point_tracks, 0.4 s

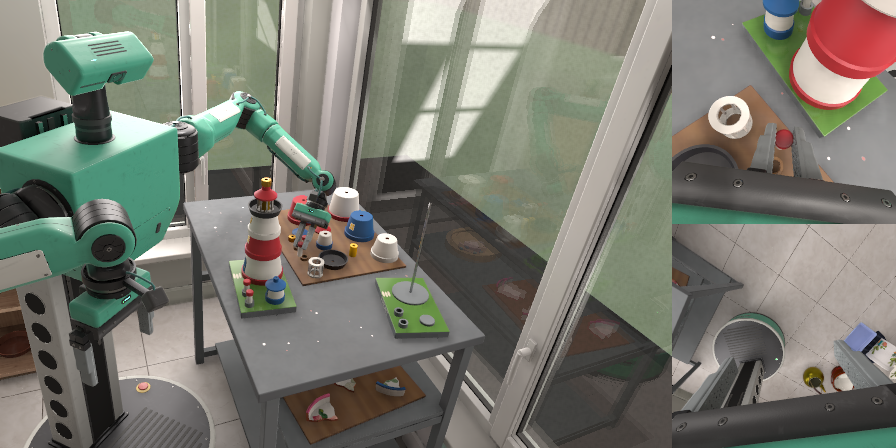R -328 191 784, -11 86 50, -36 43 -83, 110. L -110 64 1611, -35 93 -14, -91 -30 30, 18. Base. Camera 945, 11 -86 -50
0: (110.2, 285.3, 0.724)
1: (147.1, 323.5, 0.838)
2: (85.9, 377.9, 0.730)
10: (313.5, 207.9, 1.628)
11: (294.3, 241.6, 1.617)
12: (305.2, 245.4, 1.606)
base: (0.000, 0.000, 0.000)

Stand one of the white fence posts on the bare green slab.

0: (110.0, 285.4, 0.724)
1: (146.9, 323.6, 0.837)
2: (85.7, 378.0, 0.730)
10: (315.4, 206.7, 1.543)
11: (300.4, 244.3, 1.525)
12: (309.6, 246.5, 1.520)
